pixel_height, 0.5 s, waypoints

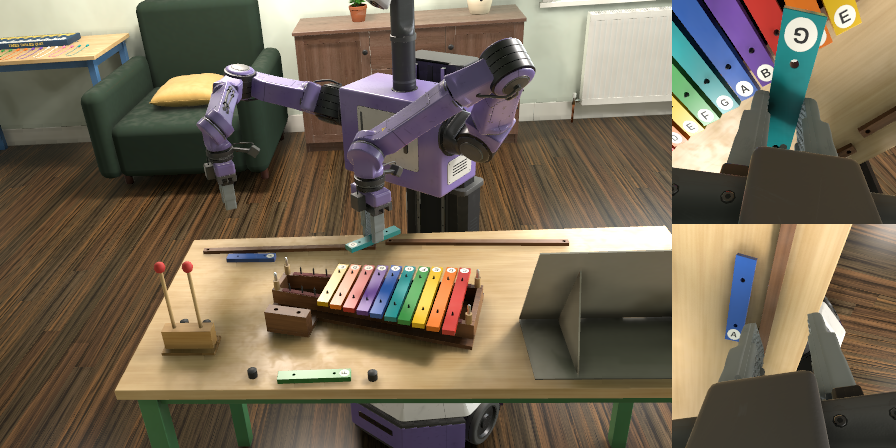R -347 762 1568, 1 100 0, -34 1 94, 38. L 26 762 1339, 0 100 0, -54 0 84, 25. Base. Camera 913, -4 48 88, 100 8 0

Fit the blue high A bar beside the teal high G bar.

R228200152501499501500 L372233152500499500492 B503500428
